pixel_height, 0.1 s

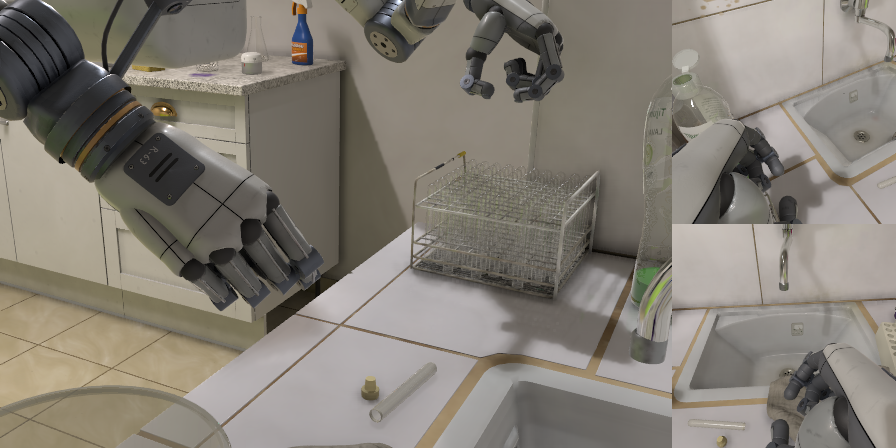R -35 212 503, 43 80 42, 67 3 -74, 11, tips 18 29 106, 17 65 108, 6 43 74, -10 40 66, -21 39 59. L 172 142 792, -27 88 -39, -81 1 59, 11, tips 18 -28 106, 17 -65 108, 6 -43 74, -9 -40 66, -21 -39 60. Camera 358, 0 33 94, 100 -1 0

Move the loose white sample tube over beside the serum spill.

R298283139496483502501t500500501i500500501m500500500r500500500l500500500 L498104215502500499501t500500500i500500501m499500500l500500500
